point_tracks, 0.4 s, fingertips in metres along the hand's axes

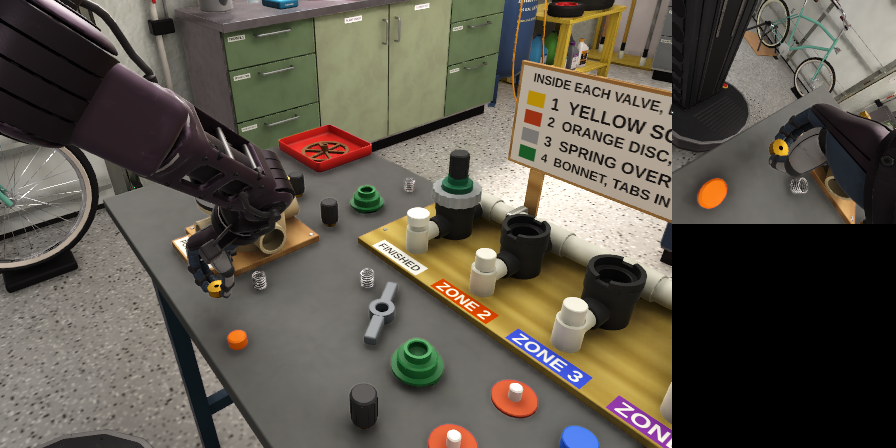R -162 85 687, 5 84 53, -81 -28 51, 17, tips 13 25 104, 20 55 106, 5 54 105, -8 34 53, -17 32 48. Base. Camera 471, -5 -85 -53
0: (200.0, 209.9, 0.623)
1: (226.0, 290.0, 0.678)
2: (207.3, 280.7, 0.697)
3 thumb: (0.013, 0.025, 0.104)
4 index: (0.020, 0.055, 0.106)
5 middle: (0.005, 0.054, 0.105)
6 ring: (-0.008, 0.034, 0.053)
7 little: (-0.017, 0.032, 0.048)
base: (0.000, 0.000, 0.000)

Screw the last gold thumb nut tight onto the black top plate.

0: (205.0, 134.7, 0.645)
1: (226.3, 216.6, 0.704)
2: (214.3, 213.1, 0.714)
3 thumb: (0.014, 0.036, 0.102)
4 index: (0.019, 0.048, 0.103)
5 middle: (0.005, 0.048, 0.103)
6 ring: (-0.009, 0.034, 0.050)
7 little: (-0.017, 0.032, 0.045)
